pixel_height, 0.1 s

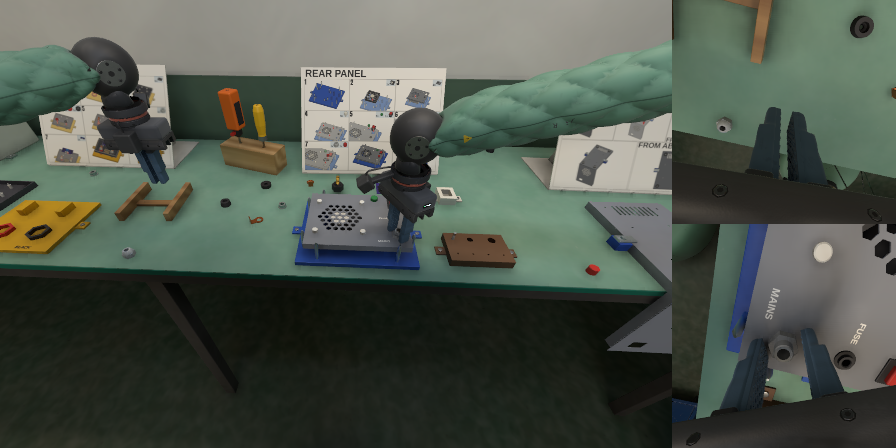R 131 405 435, 0 100 0, -45 0 89, 30. L -380 326 520, 0 100 0, 100 0 -1, 8. Base. Head 3 41. Camera 468, 0 66 75, 100 0 0

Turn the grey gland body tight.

R397230063500500500506 L142192124500490500528 E501500
